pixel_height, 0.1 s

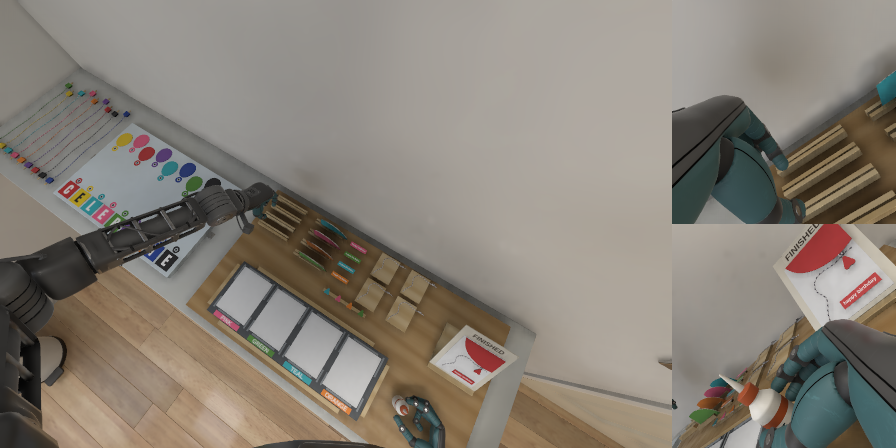R 177 808 -192, -73 13 67, 67 1 74, 35, tips 15 18 125, 24 67 126, 6 68 126, -10 40 66. L -206 756 340, 0 100 0, -54 0 -84, 19, tips 15 -23 124, 15 -71 125, 7 -43 74, -10 -40 66. Base. Head 3 69. Camera 872, 0 93 36, 100 0 0

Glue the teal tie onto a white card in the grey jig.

R405409064500500500512t500498500i500511500m500508500r500500500 L268209116500500500499t500500500i500500500m500500500r500500500 B500500500 E499500
